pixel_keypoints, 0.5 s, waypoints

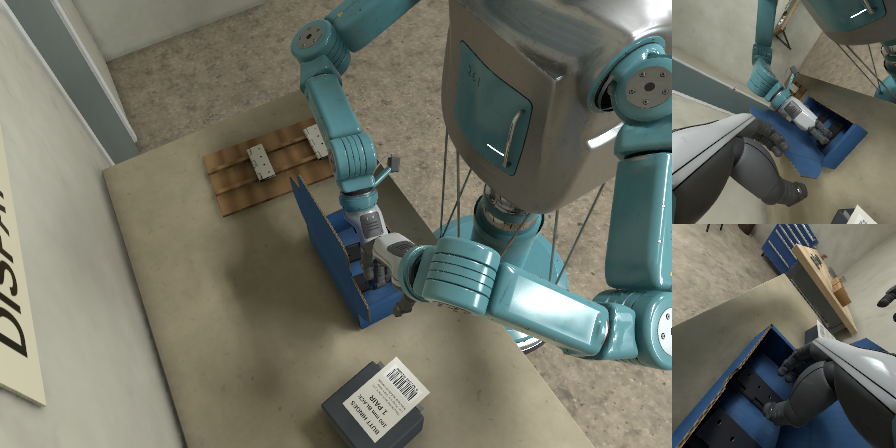R 66 77 967, -5 56 82, 35 78 -51, 43, tips 15 18 124, 22 76 125, 5 76 125. L 74 93 753, -13 62 77, 42 74 -52, 53, tips 15 -13 124, 21 -80 126, 4 -81 125. Base. Camera 902, -9 -56 -82

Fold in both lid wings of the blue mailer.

R526439456507486458530529453t500494500i500505500m500504500 L567524501549630499540560508t500501500i500501500m500500500 B500500500
